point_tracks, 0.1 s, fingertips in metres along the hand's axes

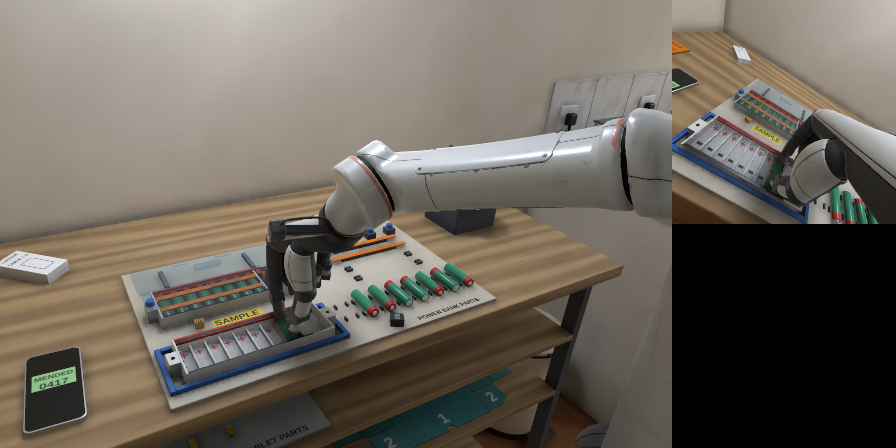R -75 138 815, -14 91 38, -50 -40 77, 11, tips 22 43 177, 23 88 177, 7 62 106, -14 57 93, -30 55 84. Base. Camera 1360, 4 -89 -45
0: (294.4, 242.3, 0.769)
1: (290.3, 318.1, 0.803)
2: (281.8, 307.5, 0.827)
3 thumb: (0.022, 0.043, 0.177)
4 index: (0.023, 0.088, 0.177)
5 middle: (0.007, 0.062, 0.106)
6 ring: (-0.014, 0.057, 0.093)
7 little: (-0.030, 0.055, 0.084)
base: (0.000, 0.000, 0.000)

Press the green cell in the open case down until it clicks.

0: (294.7, 252.8, 0.775)
1: (291.5, 328.1, 0.808)
2: (282.7, 317.2, 0.833)
3 thumb: (0.022, 0.044, 0.177)
4 index: (0.021, 0.092, 0.178)
6 ring: (-0.014, 0.058, 0.093)
